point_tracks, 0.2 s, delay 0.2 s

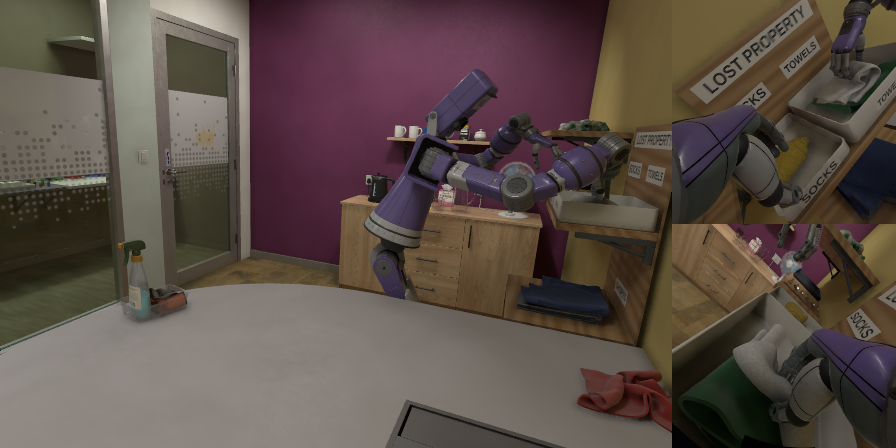R 870 -72 1349, 14 95 28, 39 -31 86, 30, tips 14 23 124, 21 70 125, 4 68 125, -13 69 121. L 867 -242 1675, 9 99 10, -71 0 71, 47, tips 15 -16 124, 21 -78 125, 4 -78 125, -12 -78 121. Base. Camera 617, 4 -97 -22
0: (598.8, 165.6, 1.316)
1: (598.4, 203.4, 1.328)
2: (595.9, 199.4, 1.371)
3: (0.014, 0.023, 0.124)
4: (0.021, 0.070, 0.125)
5: (0.004, 0.068, 0.125)
6: (-0.013, 0.069, 0.121)
10: (544.2, 134.9, 1.663)
11: (536.7, 165.1, 1.698)
12: (554.2, 163.5, 1.651)
13: (0.015, -0.016, 0.124)
14: (0.021, -0.078, 0.125)
15: (0.004, -0.078, 0.125)
16: (-0.012, -0.078, 0.121)
base: (0.000, 0.000, 0.000)

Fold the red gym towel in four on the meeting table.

0: (598.7, 165.2, 1.317)
1: (599.1, 203.3, 1.320)
2: (596.0, 199.6, 1.370)
3: (0.015, 0.020, 0.124)
4: (0.021, 0.074, 0.126)
5: (0.004, 0.074, 0.125)
6: (-0.013, 0.074, 0.121)
10: (544.2, 134.9, 1.663)
11: (536.7, 165.1, 1.698)
12: (554.2, 163.6, 1.651)
16: (-0.013, -0.079, 0.121)
